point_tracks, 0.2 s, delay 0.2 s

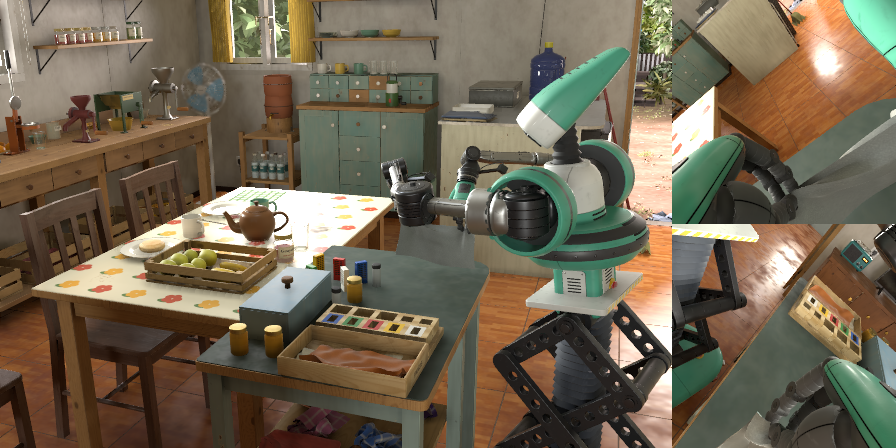R 391 13 2103, 1 95 30, -35 28 -89, 0, tips 17 42 122, 25 53 126, 3 46 123, -10 43 56, -22 42 51. L 228 -2 2172, 3 96 29, -37 28 -89, 0, tips 18 -47 121, 24 -62 125, 6 -61 125, -10 -43 56, -22 -42 51. Base. Camera 1594, -2 -96 -29
0: (467.1, 188.5, 2.067)
1: (466.0, 226.4, 2.112)
2: (464.7, 228.3, 2.094)
3: (0.017, 0.042, 0.122)
4: (0.025, 0.053, 0.126)
5: (0.003, 0.046, 0.123)
6: (-0.010, 0.043, 0.056)
7: (-0.022, 0.042, 0.051)
10: (408.5, 184.6, 2.137)
11: (407.6, 223.2, 2.163)
12: (409.4, 221.4, 2.181)
13: (0.018, -0.047, 0.121)
14: (0.024, -0.062, 0.125)
15: (0.006, -0.061, 0.125)
16: (-0.010, -0.043, 0.056)
17: (-0.022, -0.042, 0.051)
base: (0.000, 0.000, 0.000)

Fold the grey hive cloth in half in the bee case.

0: (471.3, 176.1, 2.025)
1: (470.5, 215.0, 2.069)
2: (468.8, 216.9, 2.052)
3: (0.018, 0.060, 0.115)
4: (0.021, 0.039, 0.120)
5: (0.005, 0.039, 0.119)
7: (-0.021, 0.041, 0.051)
10: (413.1, 171.2, 2.109)
11: (412.0, 210.5, 2.135)
12: (414.3, 208.8, 2.152)
13: (0.017, -0.059, 0.116)
14: (0.022, -0.051, 0.121)
15: (0.006, -0.052, 0.120)
16: (-0.010, -0.044, 0.056)
17: (-0.021, -0.042, 0.051)
